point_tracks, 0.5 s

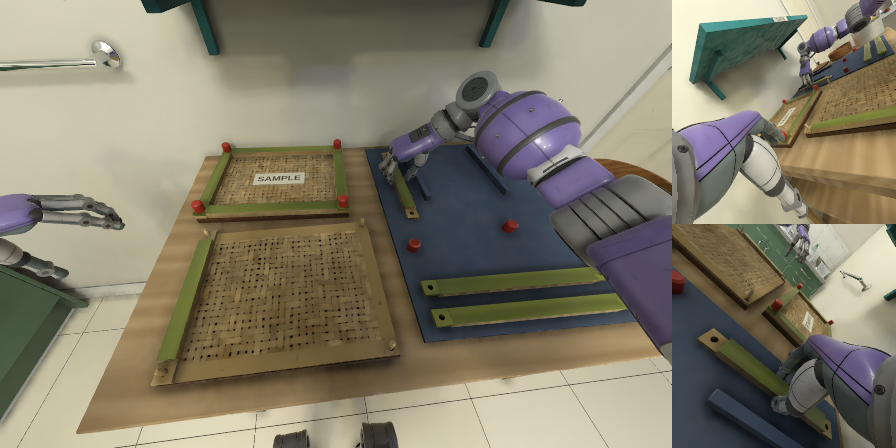R 160 -119 572, -4 50 86, -100 5 -8, 25, tips 15 26 125, 24 65 126, 6 67 126, -10 40 66. L -401 37 359, 24 42 88, -65 74 -18, 92, tips 15 7 125, 21 -100 126, 4 -100 125, -12 -101 122. Base. Head -5 50. Camera 386, 0 -64 -77
0: (413.7, 137.1, 0.469)
1: (405.9, 176.0, 0.574)
2: (388.9, 176.6, 0.571)
3: (0.015, 0.026, 0.125)
4: (0.024, 0.065, 0.126)
5: (0.006, 0.067, 0.126)
6: (-0.010, 0.040, 0.066)
10: (-43.9, 211.1, 0.254)
11: (54.3, 272.9, 0.349)
12: (113.6, 220.2, 0.369)
13: (0.015, 0.007, 0.125)
14: (0.021, -0.100, 0.126)
15: (0.004, -0.100, 0.125)
16: (-0.012, -0.101, 0.122)
base: (0.000, 0.000, 0.000)
head: (-0.086, 0.871)

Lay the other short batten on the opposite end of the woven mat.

0: (417.0, 126.0, 0.451)
1: (404.8, 168.4, 0.555)
2: (394.3, 168.7, 0.553)
3: (0.016, 0.045, 0.120)
4: (0.023, 0.059, 0.123)
5: (0.006, 0.057, 0.122)
6: (-0.010, 0.040, 0.061)
10: (-44.1, 211.2, 0.254)
11: (54.1, 273.1, 0.349)
12: (113.5, 220.2, 0.369)
15: (0.004, -0.101, 0.125)
head: (-0.085, 0.871)
